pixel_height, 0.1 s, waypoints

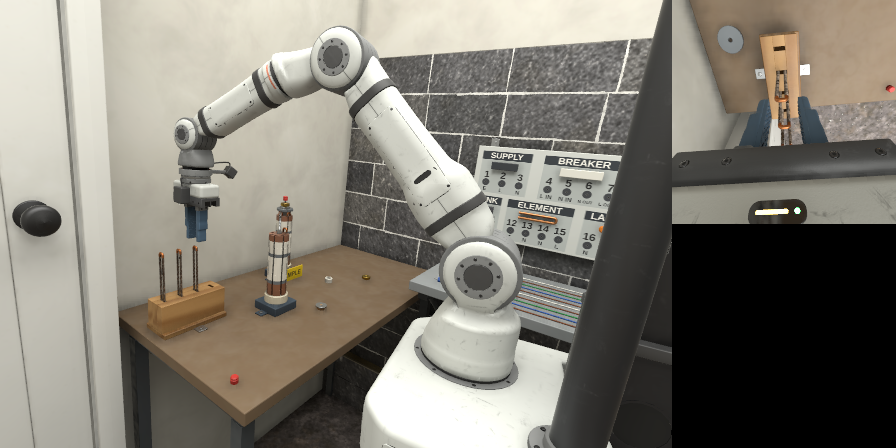R -304 236 792, 1 100 -1, 80 -1 -60, 29. Base. Camera 450, 2 23 97, 100 -9 0

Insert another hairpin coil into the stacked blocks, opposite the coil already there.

R193234214500500501500 B500500500
